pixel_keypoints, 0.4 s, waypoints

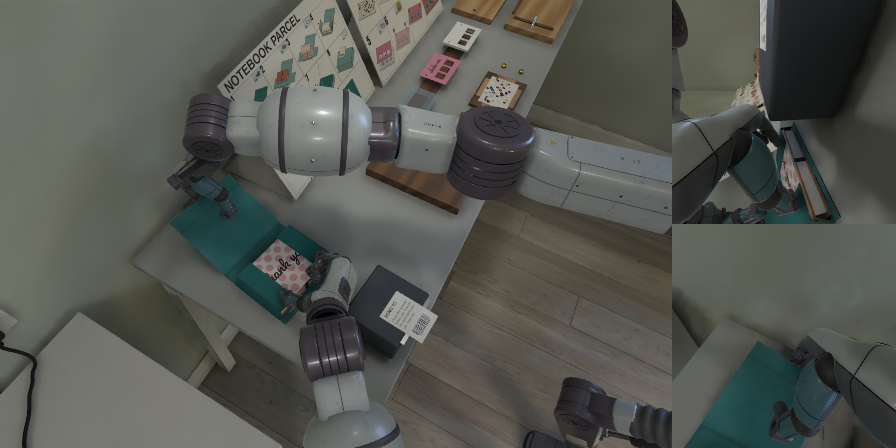R -251 -30 948, 23 68 70, -76 -33 57, 34, tips 23 20 138, 23 95 140, 9 54 93. L -60 100 882, -62 -8 78, -62 66 -42, 55, tips 17 -6 153, 20 -108 154, 9 -54 91. Base. Camera 836, 1 -55 -84

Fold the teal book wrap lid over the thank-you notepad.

R361395416398471427381462423t500500500m500500499 L505596505455596508478558504t504499501i501501501m500500500 B500500500
